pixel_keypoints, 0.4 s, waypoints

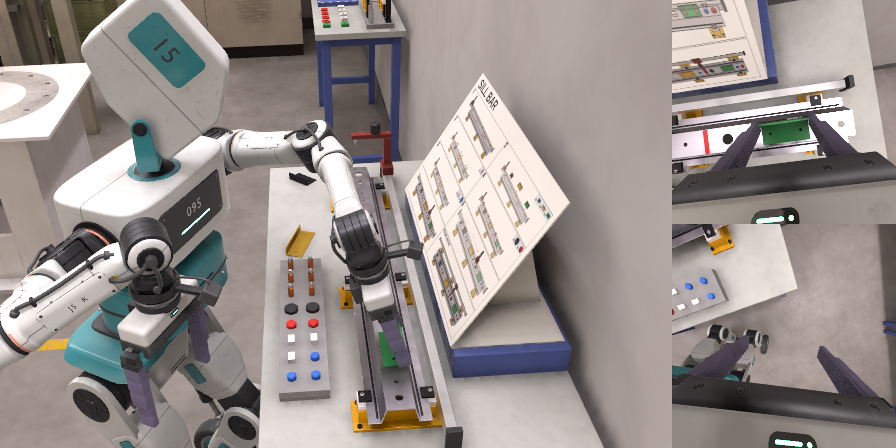R -243 245 1041, 3 84 55, -40 51 -76, 128. L 117 214 1252, 33 78 53, 6 54 -84, 89. Base. Camera 982, -3 -84 -55

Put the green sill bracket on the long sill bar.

R328649500 L543609505565707508558651501 B500500500
